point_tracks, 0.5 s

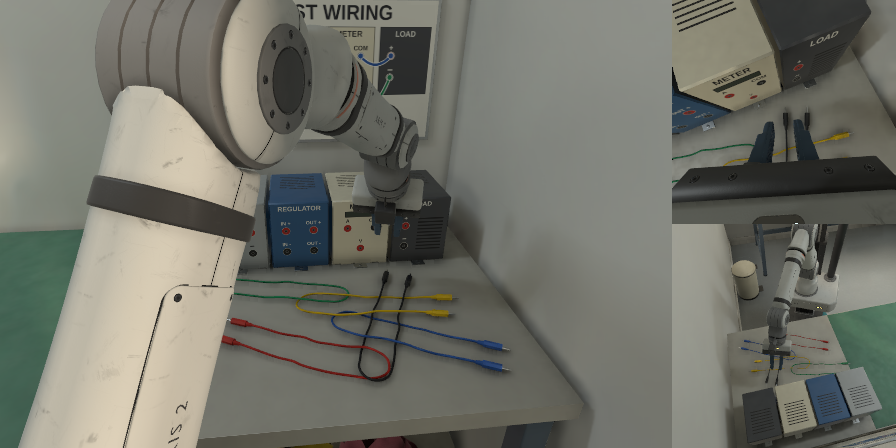R 95 8 767, 10 56 82, 98 10 -18, 24. Base. Camera 480, 1 -89 -45
0: (386.7, 185.9, 0.668)
1: (374.7, 226.0, 0.771)
2: (398.5, 228.4, 0.763)
base: (0.000, 0.000, 0.000)

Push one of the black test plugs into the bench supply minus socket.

0: (385.0, 212.6, 0.690)
1: (373.4, 248.1, 0.793)
2: (396.6, 250.7, 0.785)
